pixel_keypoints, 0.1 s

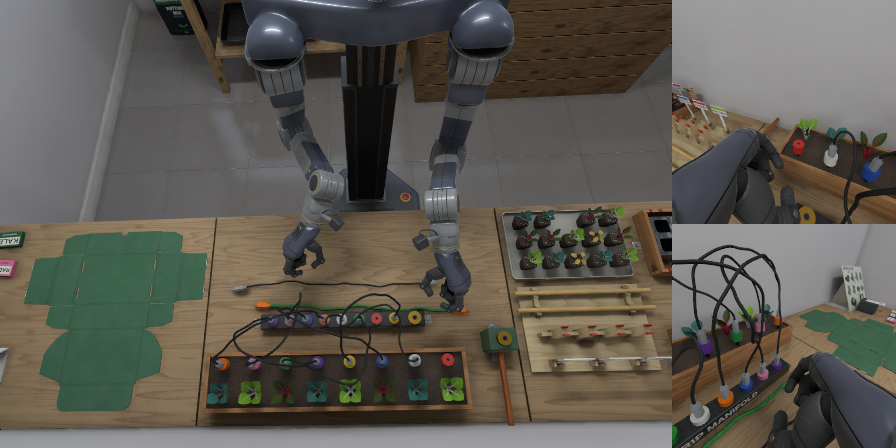R -72 123 1058, 22 77 60, -89 42 -21, 13, tips 17 27 106, 18 67 108, 7 43 74, -10 41 66, -22 39 59. L 231 182 958, -32 71 63, -70 -62 35, 13, tips 17 -27 107, 17 -67 108, 6 -44 74, -10 -40 66, -21 -39 59. Base. Camera 1143, -5 -37 -93

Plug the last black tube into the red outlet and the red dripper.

R451521495467565505460573505t501500499i500500500m500500500r500500500l501500500 L620562504592596517604614512t500500500i500500500m500500500r500500500l499500500 B500500500
